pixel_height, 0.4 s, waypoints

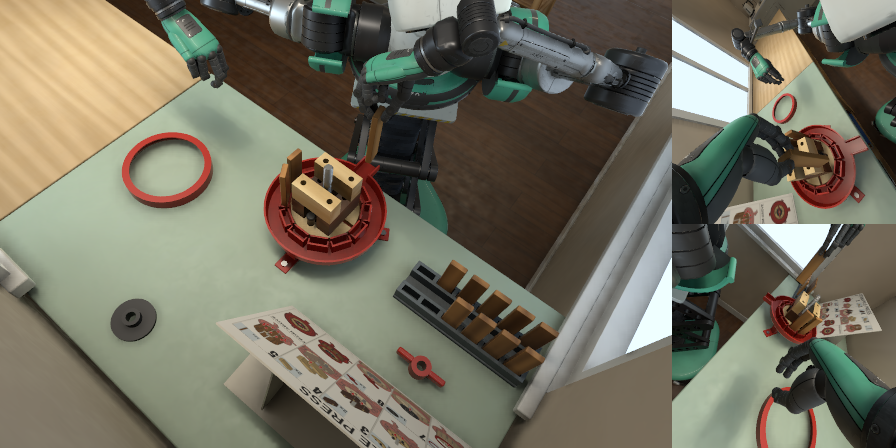R -221 702 750, 0 100 0, 77 0 -64, 21, tips 15 28 124, 23 64 125, 6 65 126, -10 40 66, -22 39 60. L 108 586 556, -9 98 -20, 89 -1 -46, 7, tips 15 -35 124, 24 -57 125, 6 -57 125, -10 -42 56, -22 -42 51. Base. Camera 895, 5 87 49, 100 -6 0

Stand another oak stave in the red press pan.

R209074192500500500501t500500500i500500500r500500500l500500500 L325103289501557499493t502486495i498507498m499508496r500500500l500500500 B500500500
